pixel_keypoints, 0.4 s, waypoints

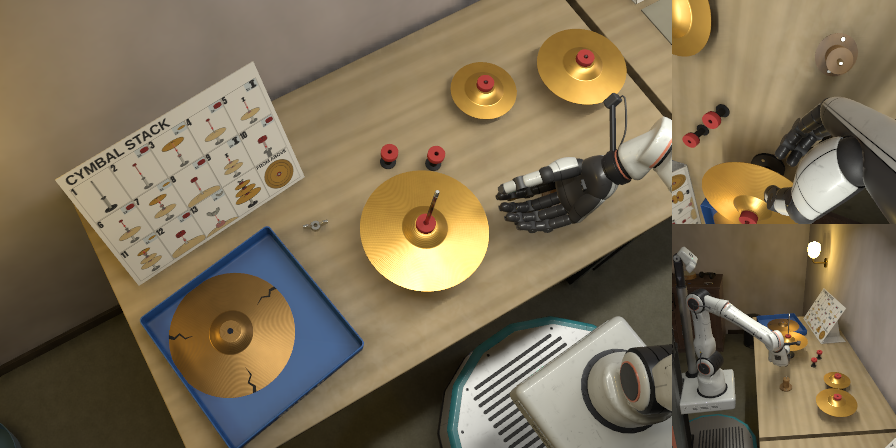R 337 -60 1299, -97 21 14, 20 28 94, 42, tips 21 35 176, 29 98 178, 5 99 178, -18 99 172, -39 102 155. Camera 1335, 0 -35 -94

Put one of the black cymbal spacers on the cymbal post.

R732433500670442491669464508t500471503i496533502m502469467r502472478l504481491
